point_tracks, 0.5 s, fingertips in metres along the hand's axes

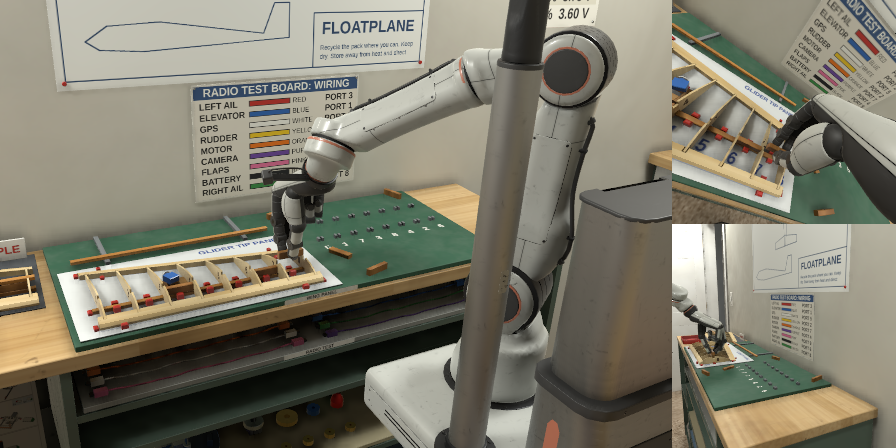R -91 46 1383, -5 91 42, -40 -40 83, 6, tips 21 52 177, 34 78 179, 9 81 178, -14 59 84, -31 58 76. Camera 669, 4 -92 -40
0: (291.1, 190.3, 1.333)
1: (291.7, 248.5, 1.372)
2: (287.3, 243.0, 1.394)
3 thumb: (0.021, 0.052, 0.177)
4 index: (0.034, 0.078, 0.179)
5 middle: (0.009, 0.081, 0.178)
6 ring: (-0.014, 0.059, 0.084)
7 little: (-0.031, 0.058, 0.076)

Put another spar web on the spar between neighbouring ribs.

0: (293.3, 196.8, 1.335)
1: (292.5, 253.4, 1.379)
2: (288.9, 248.9, 1.396)
3 thumb: (0.023, 0.058, 0.175)
4 index: (0.033, 0.075, 0.177)
5 middle: (0.009, 0.078, 0.177)
6 ring: (-0.015, 0.059, 0.084)
7 little: (-0.030, 0.057, 0.077)
